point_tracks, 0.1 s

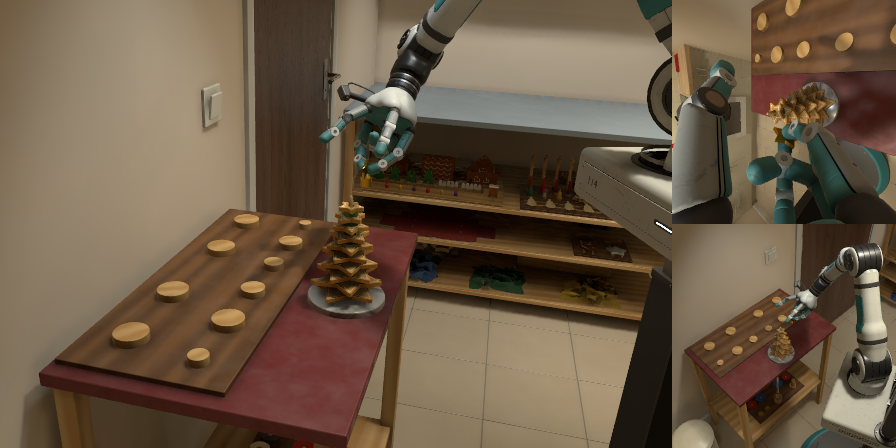R 56 -104 1124, -41 88 -25, 80 47 38, 66, tips 0 -93 146, 8 -1 146, -12 -17 93, -4 8 146, -86 -28 147. Base. Camera 566, 4 -92 -38
0: (392.6, 107.4, 1.154)
1: (347.5, 151.6, 1.108)
2: (385.2, 176.2, 1.140)
3: (0.000, -0.093, 0.146)
4: (0.008, -0.001, 0.146)
5: (-0.012, -0.017, 0.093)
6: (-0.004, 0.008, 0.146)
7: (-0.086, -0.028, 0.147)
base: (0.000, 0.000, 0.000)

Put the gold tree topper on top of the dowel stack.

0: (382.0, 103.4, 1.136)
1: (342.9, 149.8, 1.079)
2: (379.6, 173.6, 1.121)
4: (-0.006, 0.009, 0.135)
6: (0.009, -0.004, 0.135)
7: (-0.085, -0.028, 0.147)
